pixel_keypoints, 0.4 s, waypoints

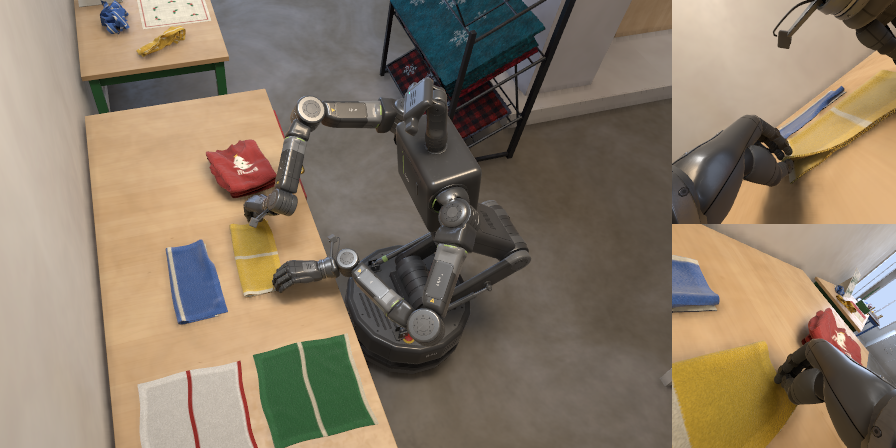R -268 -5 1996, -11 58 81, -74 -59 32, 0, tips 14 57 116, 22 49 123, 4 54 124, -13 57 122, -28 59 109. L -171 177 1856, -67 54 51, 73 31 61, 4, tips 14 -39 124, 21 -58 125, 4 -58 125, -12 -57 121, -27 -58 109. Base. Camera 2383, 6 -62 -78

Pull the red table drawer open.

R418461501422500499414490502t501472509i500514503m500510502r500508500l500507500 L469554498450586501440582496t501510501i500493500m500493500r500491500l499490500 B500500500
